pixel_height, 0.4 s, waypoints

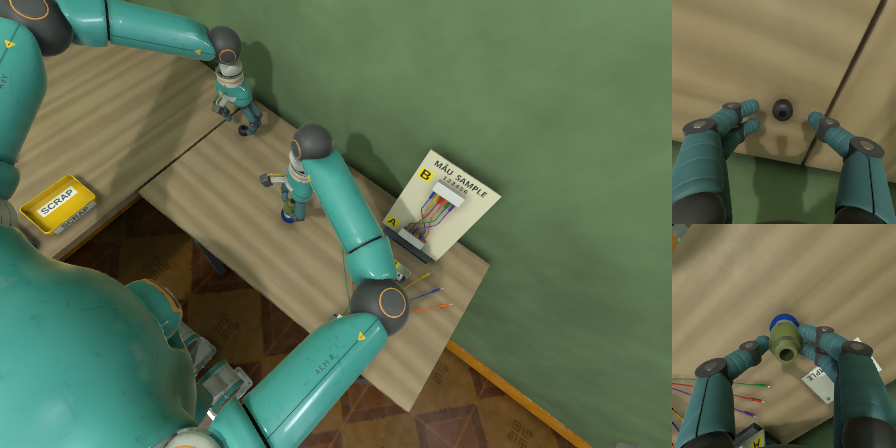R -16 716 362, -15 99 -3, -24 -1 97, 29, tips 0 -23 145, 12 23 146, -12 24 146. L -170 744 619, 0 100 0, -91 0 42, 54, tips 0 36 146, 12 -35 147, -12 -35 147. Camera 794, 11 91 40, 99 -12 0

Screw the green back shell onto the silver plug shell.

R290206074500500500485t500517494i500486496m500485495 L239121050500500500501t500500500i500500500m500500500
